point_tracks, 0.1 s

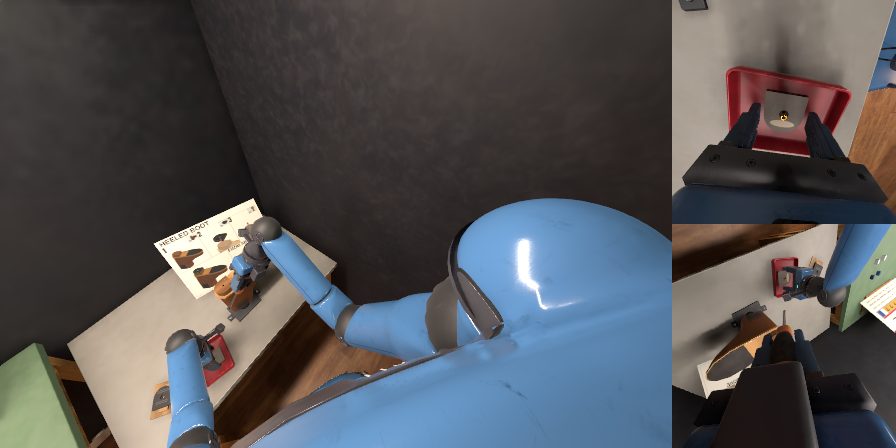R -284 179 672, -49 72 49, -56 18 -81, 30. L -459 498 832, 0 65 76, 63 59 -50, 63. Base. Camera 986, 0 -65 -76
0: (252.8, 257.1, 0.612)
1: (247.7, 279.6, 0.692)
2: (232.7, 286.2, 0.651)
10: (196.6, 349.7, 0.741)
11: (215.7, 367.2, 0.811)
12: (207.7, 347.2, 0.853)
base: (0.000, 0.000, 0.000)

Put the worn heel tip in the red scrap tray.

0: (252.8, 257.1, 0.612)
1: (243.4, 281.5, 0.680)
2: (237.4, 284.1, 0.663)
10: (196.8, 349.4, 0.742)
11: (213.8, 361.9, 0.822)
12: (209.6, 351.5, 0.844)
